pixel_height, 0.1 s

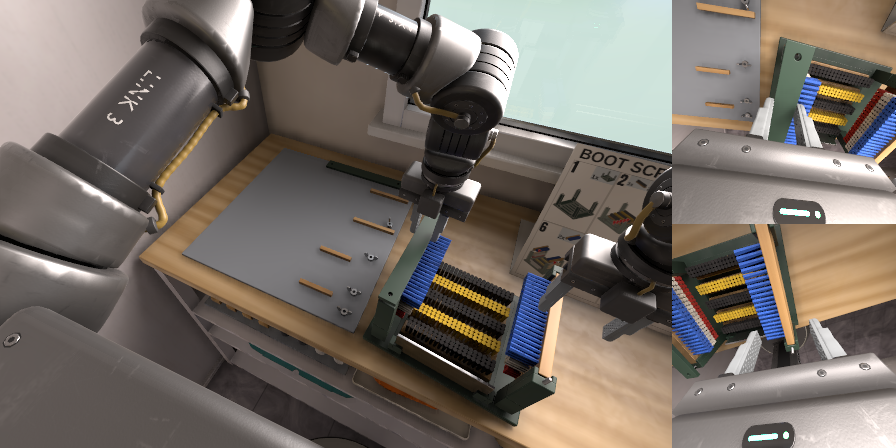R 325 404 187, 0 100 0, 85 0 -52, 68. L 162 442 370, 0 100 0, 85 0 -52, 29. Base. Camera 630, 0 76 65, 100 0 0

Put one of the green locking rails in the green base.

R578315226500500500500 L424230184500500500471 B500500500
